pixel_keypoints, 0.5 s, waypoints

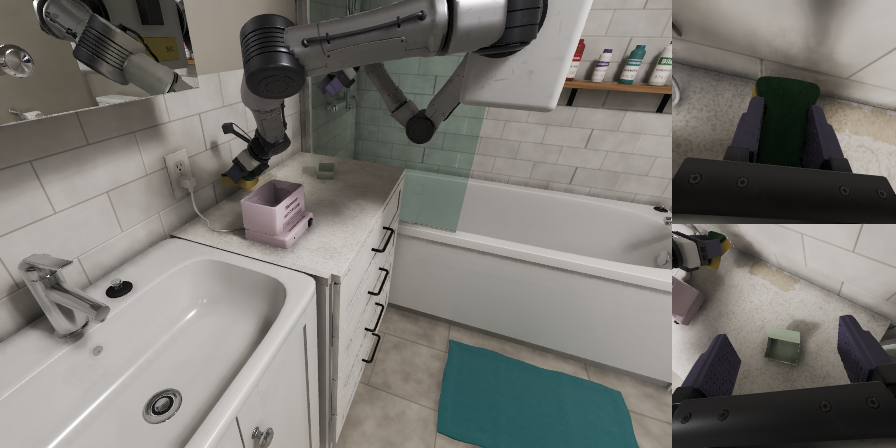R -32 -468 1119, -72 69 9, -30 -42 86, 94. L -289 -152 952, -70 45 55, 32 -49 81, 38. Base. Camera 1306, 1 -86 -52

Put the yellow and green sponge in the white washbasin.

R515260500495299500486296500 L424384488405416485396425491 B500500500
